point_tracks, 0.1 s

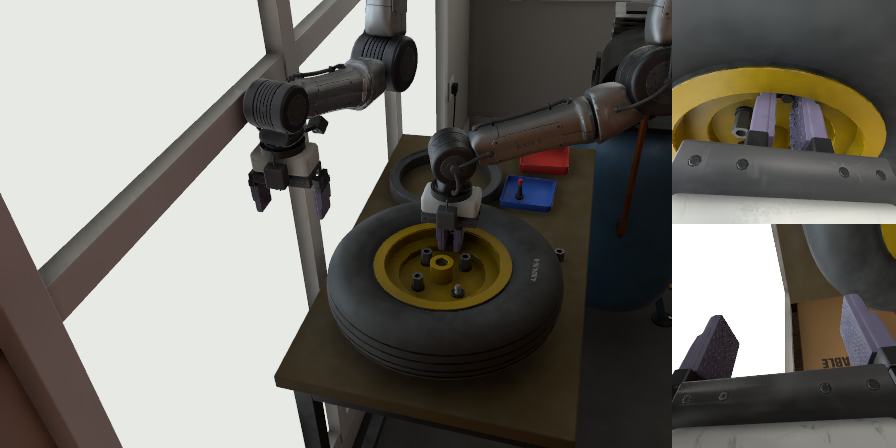R -70 -33 1053, 10 80 59, 94 12 -32, 94. L 206 28 1165, 10 80 59, 94 12 -32, 16. Camera 837, -10 -80 -59
0: (280.9, 137.0, 0.983)
1: (260.0, 198.5, 1.071)
2: (324.7, 206.4, 1.035)
10: (450.4, 182.3, 1.095)
11: (460.0, 239.9, 1.160)
12: (439.9, 237.3, 1.171)

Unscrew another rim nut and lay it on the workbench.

10: (450.5, 180.1, 1.092)
11: (461.8, 238.1, 1.156)
12: (438.2, 235.1, 1.169)
